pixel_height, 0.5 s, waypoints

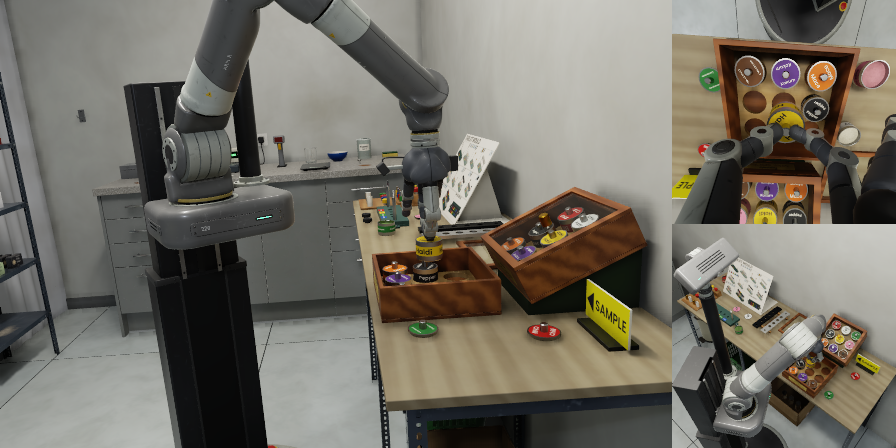R 175 285 1104, 0 100 0, -1 0 100, 6, tips 0 -13 174, 30 126 156, 0 17 177, -30 126 156. Base. Camera 439, -2 23 97, 100 8 0

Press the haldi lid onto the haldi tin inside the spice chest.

R429249108500500500494t500526486i500500500m500460477r500499500 B500500500
